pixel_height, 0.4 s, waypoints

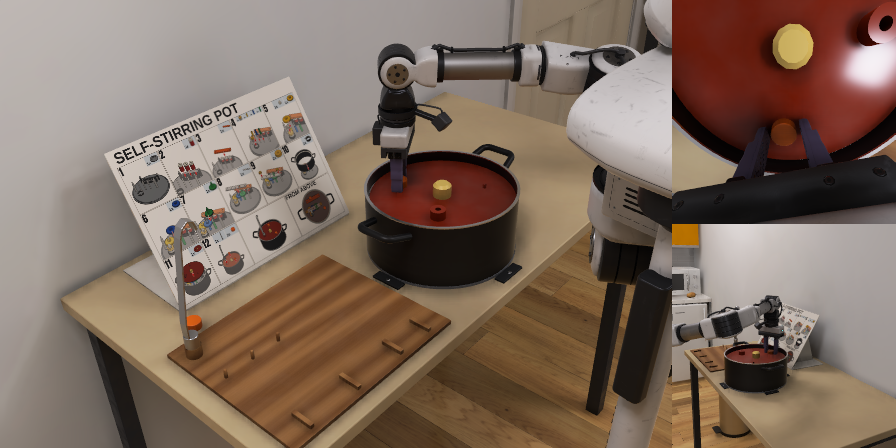R 79 713 1245, 1 100 0, -22 0 -98, 38. Base. Camera 835, -3 54 84, 100 6 0

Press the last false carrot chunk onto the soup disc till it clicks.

R391170145500499501500 B500500500
